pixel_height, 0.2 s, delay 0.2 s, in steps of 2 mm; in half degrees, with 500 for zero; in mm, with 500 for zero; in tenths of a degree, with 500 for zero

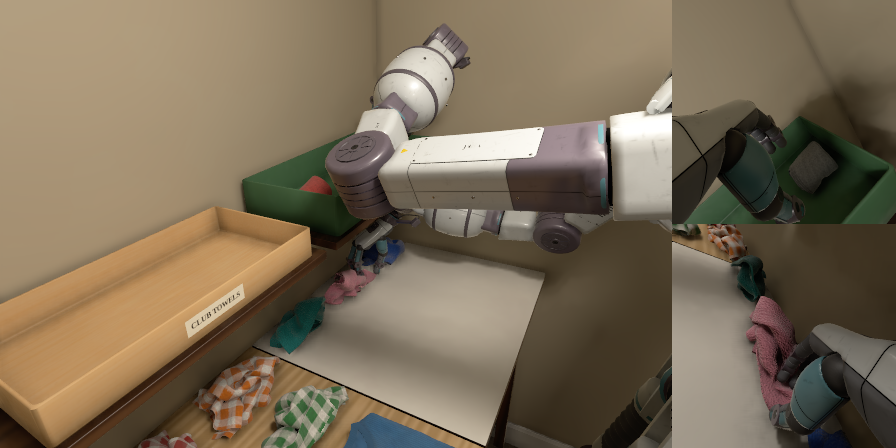R 70 714 1208, -5 100 -2, -96 -6 -29, 34, tips 22 30 153, 30 85 155, 6 85 154. L 149 241 1191, -17 97 18, 62 24 -74, 80, tips 21 -8 153, 30 -108 155, 6 -109 154. Base. Camera 1518, -2 41 91, 100 5 0

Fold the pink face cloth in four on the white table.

R367270401500500500499t500501500i500500500 L394121639500500500499t500500500i500500500m500500500
